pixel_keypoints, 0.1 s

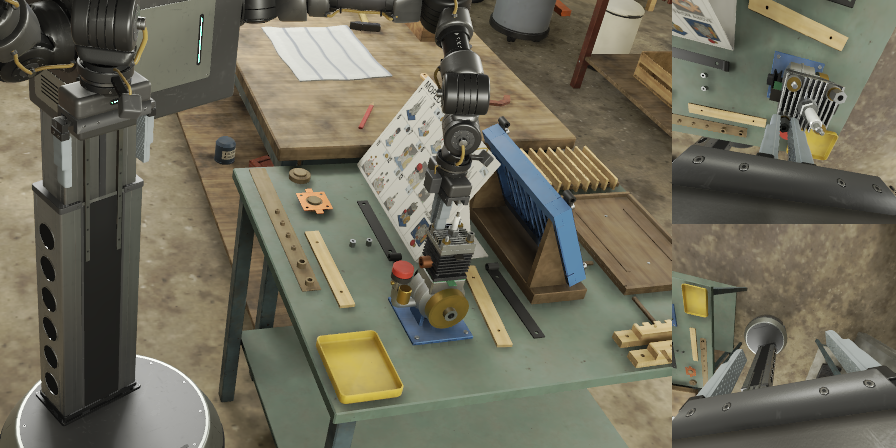R -310 -80 1258, -15 81 57, -71 32 -63, 110. L 206 -8 1897, -15 81 57, 31 59 -75, 12. Base. Camera 2086, 15 -81 -57

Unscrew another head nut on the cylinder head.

R270290500 L613418500602497503598488497 B500500500
